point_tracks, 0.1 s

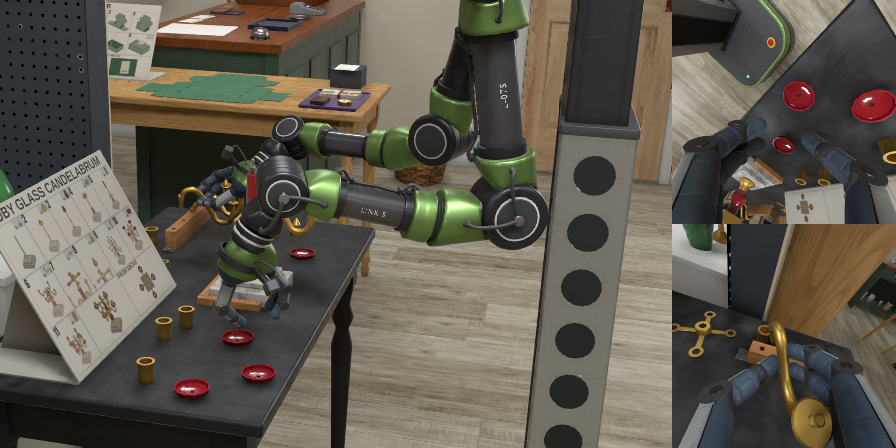R -285 -57 2159, -85 35 39, 6 -67 74, 4, tips 0 -12 144, 12 10 146, -12 10 147. L -125 140 1569, 7 75 65, -88 36 -31, 37, tips 0 28 145, 12 -27 147, -12 -27 147. Base. Camera 1491, 3 -95 -32
0: (248.3, 176.0, 2.112)
1: (201.7, 200.1, 2.150)
2: (203.5, 192.8, 2.168)
3: (0.000, -0.012, 0.144)
4: (0.012, 0.010, 0.146)
5: (-0.012, 0.010, 0.147)
10: (245.2, 256.0, 1.491)
11: (238.5, 319.3, 1.560)
12: (271.7, 305.3, 1.578)
13: (0.000, 0.028, 0.145)
14: (0.012, -0.027, 0.147)
15: (-0.012, -0.027, 0.147)
base: (0.000, 0.000, 0.000)

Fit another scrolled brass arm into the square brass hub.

0: (251.0, 171.6, 2.090)
1: (202.4, 199.0, 2.111)
2: (200.8, 191.5, 2.122)
3: (0.000, 0.003, 0.137)
4: (0.012, -0.001, 0.141)
5: (-0.012, -0.004, 0.141)
10: (245.4, 256.0, 1.491)
11: (238.7, 319.2, 1.560)
12: (271.9, 305.2, 1.578)
13: (0.000, 0.027, 0.145)
